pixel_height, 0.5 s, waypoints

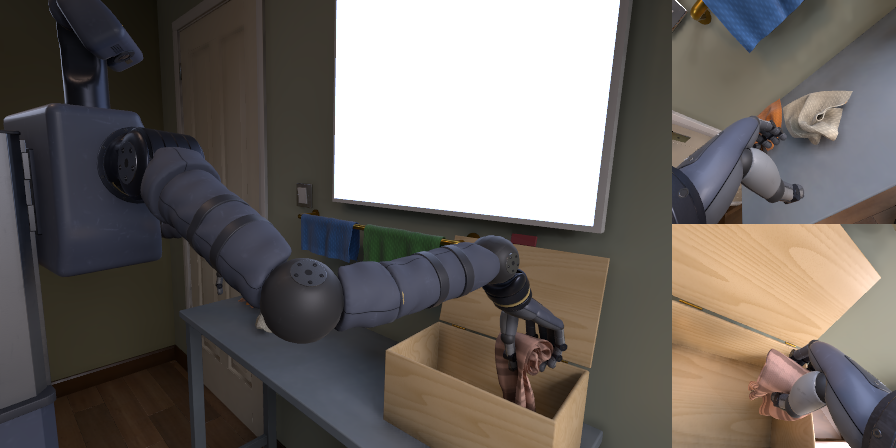R 327 333 623, 1 100 0, 90 -1 44, 25, tips 15 28 125, 21 67 125, 4 68 126, -12 62 122, -28 65 109. L -307 376 1129, 1 100 0, -74 0 -68, 73, tips 15 -3 125, 21 -91 126, 4 -91 125, -12 -92 122, -28 -93 108. Camera 506, 0 15 99, 100 -1 0

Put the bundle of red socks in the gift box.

R518361172502541493498t500501500i500500500m500500500r500501500l500500500 L233286130500500500501t500500500i500500500r500500500l501500500
